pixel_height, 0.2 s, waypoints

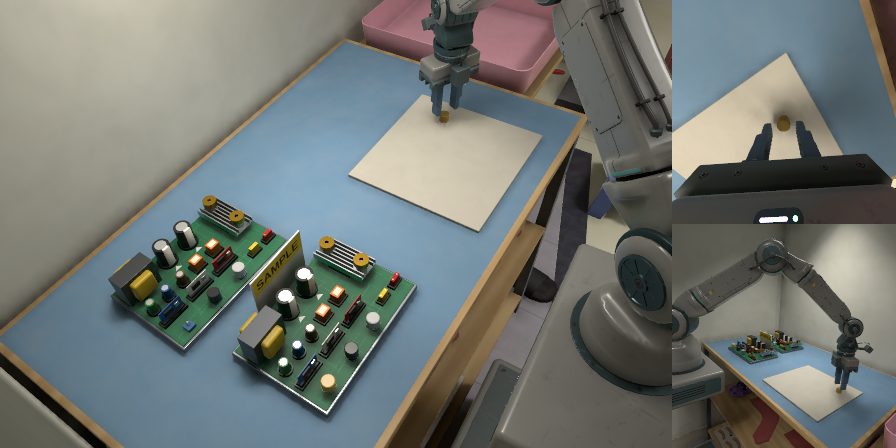R 182 729 937, 0 100 0, 88 0 47, 33. Base. Camera 774, -5 76 65, 100 6 0

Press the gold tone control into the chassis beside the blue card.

R444106042500500500500 B500500500
